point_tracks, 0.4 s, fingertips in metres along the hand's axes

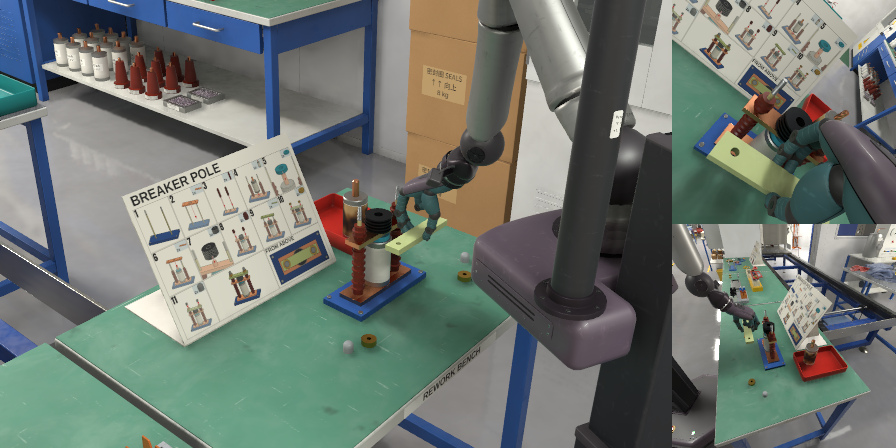R 156 12 1601, -1 88 48, -76 -32 57, 27, tips 15 26 124, 24 67 125, 6 67 125, -10 43 56, -22 42 51. Camera 1756, 1 -88 -48
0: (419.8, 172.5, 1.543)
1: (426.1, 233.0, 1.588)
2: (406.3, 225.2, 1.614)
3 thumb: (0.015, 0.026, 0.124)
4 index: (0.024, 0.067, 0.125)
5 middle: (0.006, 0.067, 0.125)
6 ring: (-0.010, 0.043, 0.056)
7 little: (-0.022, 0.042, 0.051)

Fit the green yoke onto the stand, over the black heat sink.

0: (389.1, 129.3, 1.554)
1: (393.2, 189.6, 1.602)
2: (380.2, 184.8, 1.620)
3 thumb: (0.017, 0.048, 0.118)
4 index: (0.023, 0.058, 0.123)
5 middle: (0.006, 0.056, 0.122)
